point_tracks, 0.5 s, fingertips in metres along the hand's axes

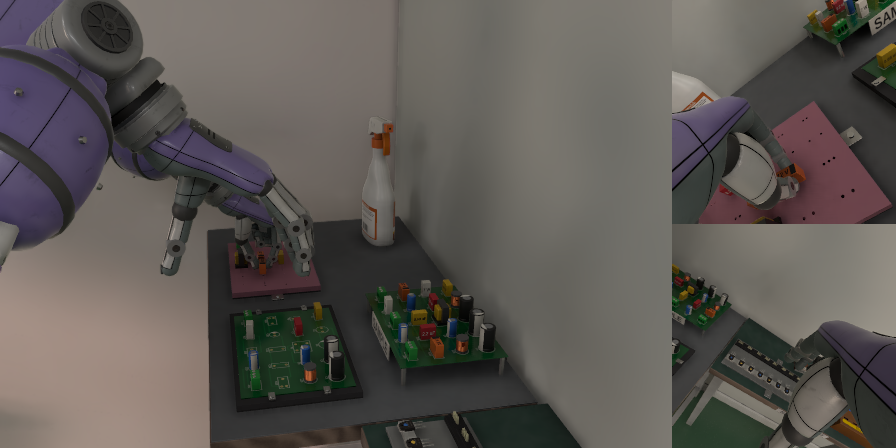R -93 32 632, 1 93 37, 99 -6 14, 96, tips 15 -12 123, 21 106 124, 4 106 125, -13 107 122. L -132 67 1224, 4 93 37, -98 10 -15, 0, tips 15 -36 123, 17 -58 125, 7 -44 69, -10 -41 61. Base. Camera 546, -1 -93 -37
0: (225.5, 130.6, 0.588)
1: (170.0, 262.0, 0.624)
2: (296.5, 253.4, 0.640)
3 thumb: (0.015, -0.012, 0.123)
4 index: (0.021, 0.106, 0.124)
5 middle: (0.004, 0.106, 0.125)
6 ring: (-0.013, 0.107, 0.122)
10: (255.7, 197.5, 1.179)
11: (255.8, 261.1, 1.222)
12: (266.9, 259.9, 1.225)
13 thumb: (0.015, -0.036, 0.123)
14 index: (0.017, -0.058, 0.125)
15 middle: (0.007, -0.044, 0.069)
16 ring: (-0.010, -0.041, 0.061)
base: (0.000, 0.000, 0.000)

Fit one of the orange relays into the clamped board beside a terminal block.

0: (225.3, 130.6, 0.588)
1: (169.9, 262.1, 0.624)
2: (296.4, 253.5, 0.640)
10: (254.7, 175.9, 1.147)
11: (254.8, 242.0, 1.191)
12: (266.3, 240.8, 1.193)
13 thumb: (0.017, -0.050, 0.118)
14 index: (0.019, -0.043, 0.119)
15 middle: (0.007, -0.044, 0.064)
16 ring: (-0.010, -0.041, 0.058)
